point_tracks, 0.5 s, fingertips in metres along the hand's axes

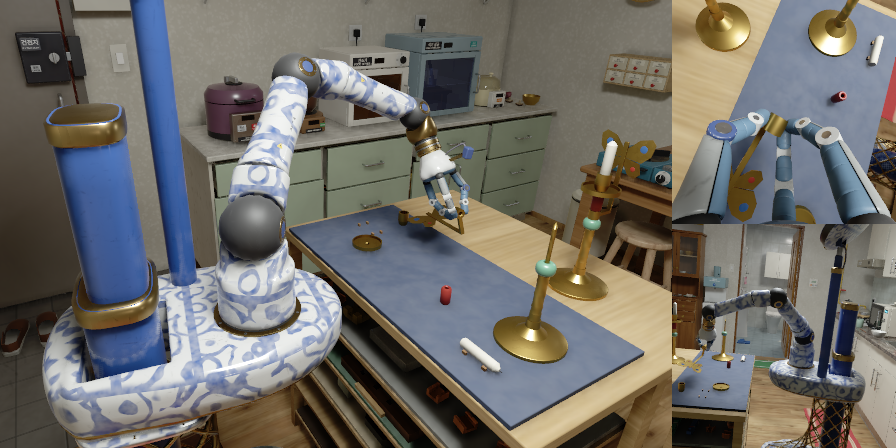R 279 -29 1167, 37 93 -2, -89 35 -30, 15, tips 0 -27 150, 6 6 147, -9 5 149. Base. Camera 1410, 2 -90 -43
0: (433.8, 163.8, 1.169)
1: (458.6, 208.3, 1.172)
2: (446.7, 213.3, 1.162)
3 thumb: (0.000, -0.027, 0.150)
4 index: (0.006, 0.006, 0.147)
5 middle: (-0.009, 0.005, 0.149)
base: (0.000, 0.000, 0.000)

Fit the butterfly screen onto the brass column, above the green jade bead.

0: (451.0, 164.1, 0.995)
1: (481.3, 207.9, 1.035)
2: (472.5, 212.7, 1.039)
3 thumb: (0.000, -0.006, 0.142)
4 index: (0.001, -0.008, 0.142)
5 middle: (-0.002, -0.008, 0.142)
